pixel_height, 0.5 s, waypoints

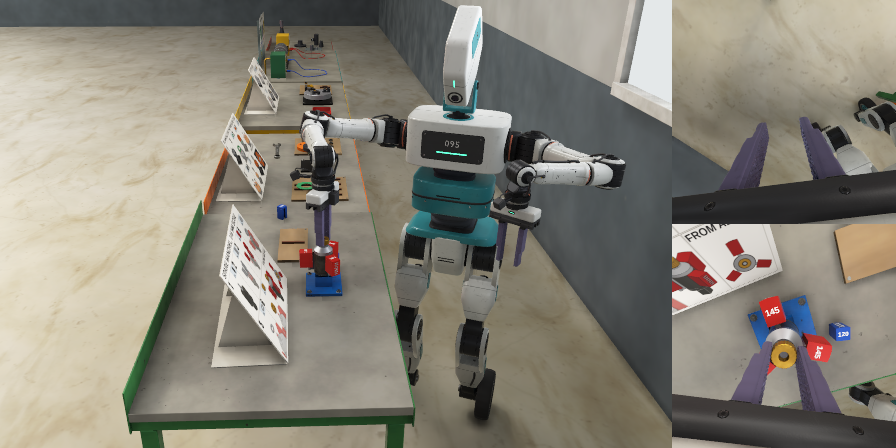R -36 828 1648, 0 100 0, 41 0 91, 33. L 494 841 1552, 0 100 0, -76 0 65, 43. Base. Camera 989, 0 43 90, 100 0 0

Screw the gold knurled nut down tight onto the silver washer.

R322238161499633500468 L508258148 B500500500
